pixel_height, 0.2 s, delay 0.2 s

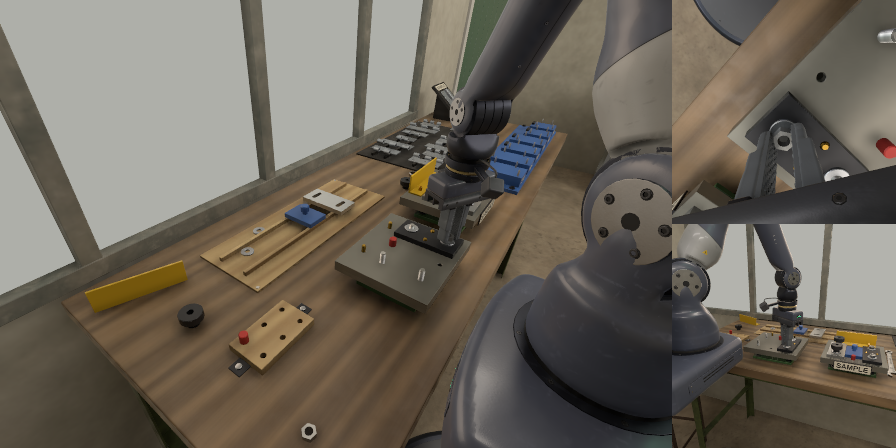R 218 357 527, 0 100 0, -90 0 -43, 16. Base. Camera 438, 1 54 84, 100 -2 0

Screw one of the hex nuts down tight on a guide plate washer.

R448233081500498500515
